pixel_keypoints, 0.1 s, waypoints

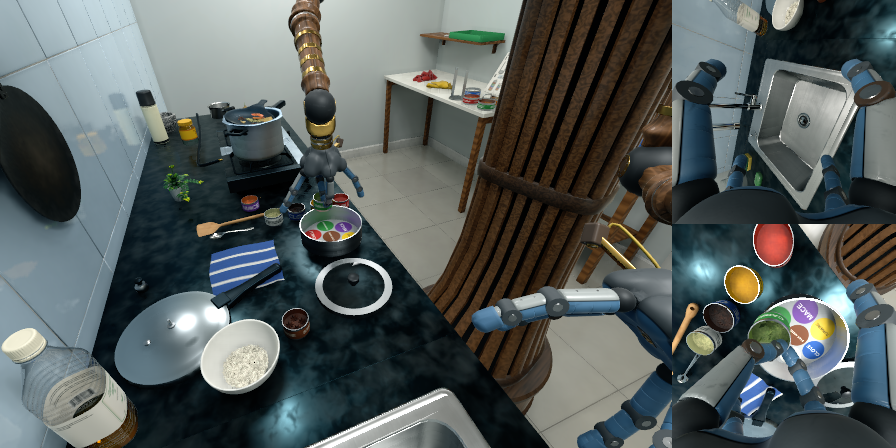R -32 -70 963, 3 79 62, 34 57 -75, 0, tips 0 -6 178, 115 0 177, 0 8 178, -129 0 171. L 231 179 352, -75 59 31, 10 -36 93, 195, tips 0 110 179, 110 0 179, 0 -110 179, -110 0 179. Base. Camera 619, -4 -81 -59

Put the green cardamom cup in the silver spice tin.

R487412493487464494489469494t500525482i501500500m500464470r500500500 L819660501668644500773882501 B500501500
